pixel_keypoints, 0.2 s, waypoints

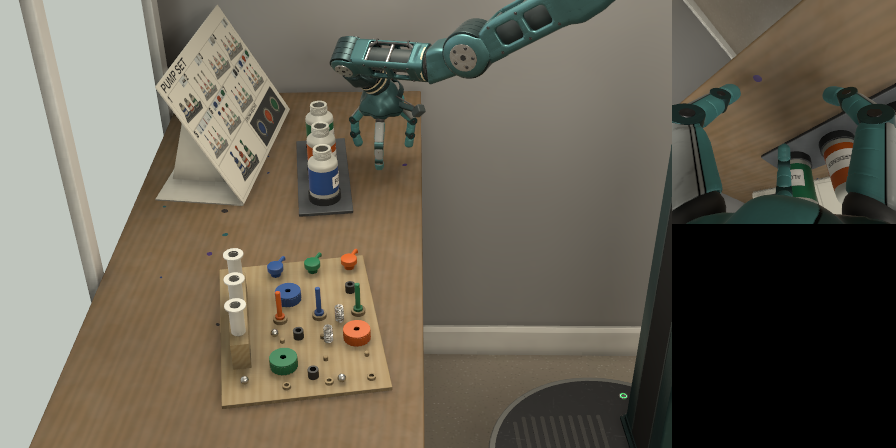R 97 -162 2091, 3 81 59, -92 26 -31, 104, tips 0 -64 153, 51 29 153, -51 29 153. Base. Camera 1094, -5 -83 -56

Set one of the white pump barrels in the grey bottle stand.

R547309494567373496526395493t500508500i490494500m510494500
